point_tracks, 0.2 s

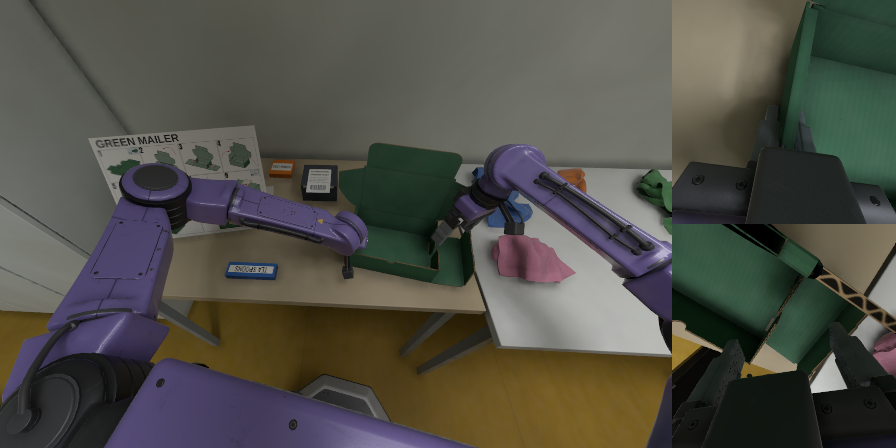R 294 20 608, -14 60 79, 88 -29 38, 94. L 44 46 716, 12 13 98, 98 16 -14, 14. Base. Head 13 52. Camera 617, 0 -62 -78
0: (481.5, 198.4, 0.514)
1: (435.7, 238.1, 0.587)
2: (467.1, 224.1, 0.630)
10: (346.9, 235.4, 0.598)
11: (355.6, 239.5, 0.714)
12: (344.3, 237.5, 0.718)
base: (0.000, 0.000, 0.000)
head: (0.233, 0.901)

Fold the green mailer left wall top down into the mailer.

0: (486.0, 199.1, 0.512)
1: (434.9, 232.6, 0.593)
2: (473.5, 229.4, 0.621)
10: (346.3, 237.2, 0.604)
11: (354.2, 240.0, 0.720)
12: (344.4, 238.3, 0.724)
